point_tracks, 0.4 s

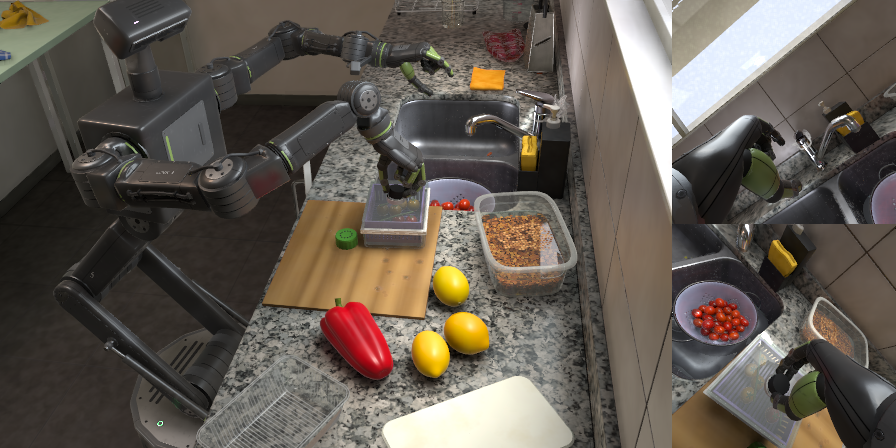R 126 -73 1397, -11 81 58, 99 11 3, 24, tips 15 27 124, 24 66 125, 6 65 125, -10 43 56, -22 42 51. L 246 -341 1629, 72 67 18, -61 48 63, 36, tips 15 -11 124, 15 -82 125, 6 -43 74, -10 -40 66, -22 -39 59. Base. Camera 859, -8 -81 -58
0: (406.0, 136.0, 1.327)
1: (385.5, 186.1, 1.396)
2: (406.6, 188.6, 1.398)
3: (0.015, 0.027, 0.124)
4: (0.024, 0.066, 0.125)
5: (0.006, 0.065, 0.125)
6: (-0.010, 0.043, 0.056)
7: (-0.022, 0.042, 0.051)
10: (402.5, 45.2, 1.608)
11: (429.5, 88.2, 1.647)
12: (446.0, 73.7, 1.612)
13: (0.015, -0.011, 0.124)
14: (0.015, -0.082, 0.125)
15: (0.006, -0.043, 0.074)
16: (-0.010, -0.040, 0.066)
17: (-0.022, -0.039, 0.059)
base: (0.000, 0.000, 0.000)

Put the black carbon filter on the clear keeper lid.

0: (397.3, 136.9, 1.329)
1: (389.5, 188.8, 1.399)
2: (403.8, 188.5, 1.397)
3: (0.016, 0.040, 0.121)
4: (0.023, 0.060, 0.124)
5: (0.006, 0.059, 0.123)
6: (-0.011, 0.043, 0.056)
10: (402.3, 45.1, 1.607)
11: (429.3, 88.1, 1.646)
12: (445.8, 73.7, 1.611)
14: (0.015, -0.083, 0.125)
16: (-0.010, -0.040, 0.065)
